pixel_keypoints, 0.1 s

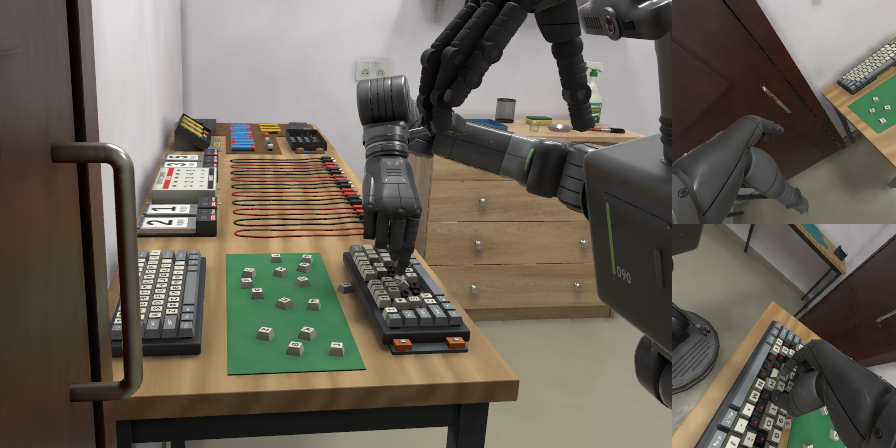R 86 47 976, -4 92 38, 11 38 -92, 13, tips 15 28 124, 15 69 126, 7 44 74, -9 40 66, -21 39 59. L 128 -81 522, -4 96 29, 99 -1 16, 96, tips 15 12 123, 21 -106 124, 4 -106 125, -13 -107 122, -28 -104 102. Base. Camera 387, 4 -96 -29

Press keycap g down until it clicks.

R570423498560539497564552501t500500500i500497499m500500500r500500500l501500500 L692107499745336499598333499 B500500500
